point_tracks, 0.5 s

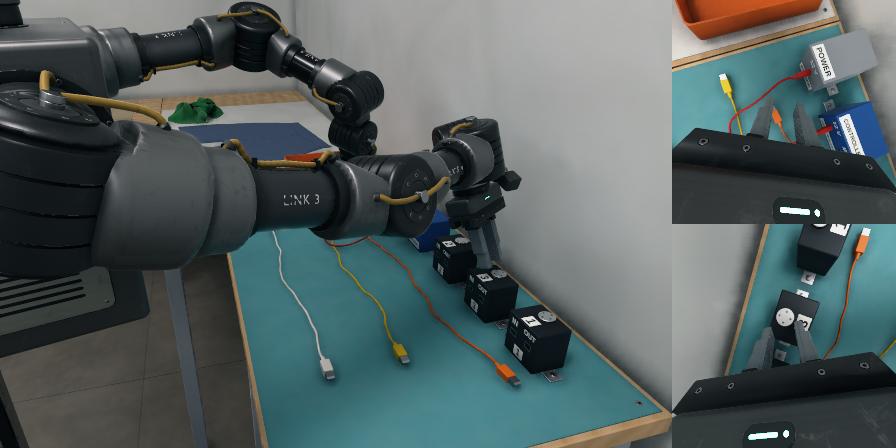R 268 58 873, 30 94 16, -67 32 -66, 30. L 67 -68 1139, 17 51 85, 96 11 -25, 29. Base. Camera 522, 0 -90 -43
0: (471.3, 191.0, 0.854)
1: (495.4, 251.4, 0.890)
2: (482.0, 261.8, 0.857)
10: (357.8, 160.8, 1.037)
11: (375.0, 194.1, 1.133)
12: (354.1, 192.1, 1.145)
base: (0.000, 0.000, 0.000)

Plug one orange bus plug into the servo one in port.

0: (490.9, 192.4, 0.839)
1: (510.6, 257.5, 0.868)
2: (491.0, 265.3, 0.844)
10: (360.1, 162.5, 1.027)
11: (373.1, 195.1, 1.127)
12: (351.6, 194.1, 1.134)
